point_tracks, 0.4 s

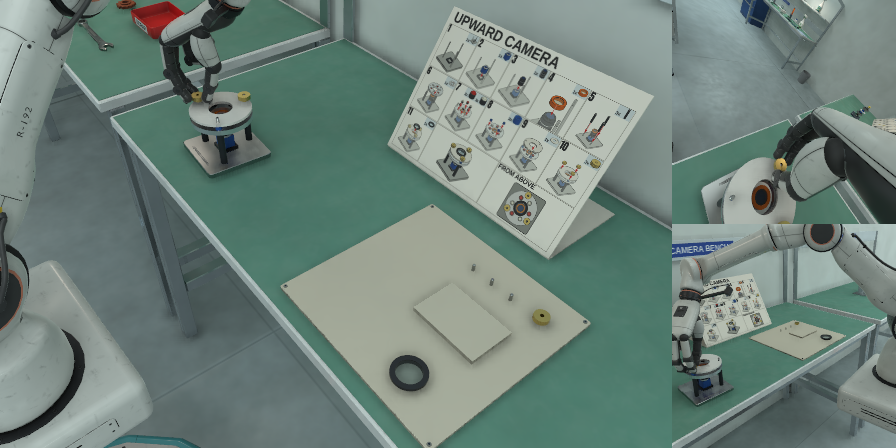R -275 -261 1168, 1 75 66, -92 -25 29, 16, tips 21 47 176, 34 84 178, 9 85 177, -14 57 91, -30 56 82. Camera 720, 0 -73 -68
0: (186.2, 33.5, 1.088)
1: (204.5, 93.3, 1.162)
2: (188.9, 89.9, 1.173)
3: (0.021, 0.047, 0.176)
4: (0.034, 0.084, 0.178)
5: (0.009, 0.085, 0.177)
6: (-0.014, 0.057, 0.091)
7: (-0.030, 0.056, 0.082)

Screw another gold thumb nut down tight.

0: (184.8, 32.5, 1.085)
1: (197.6, 92.7, 1.159)
2: (194.0, 88.0, 1.173)
3: (0.023, 0.058, 0.173)
4: (0.033, 0.079, 0.176)
5: (0.009, 0.081, 0.176)
6: (-0.014, 0.057, 0.085)
7: (-0.029, 0.057, 0.077)
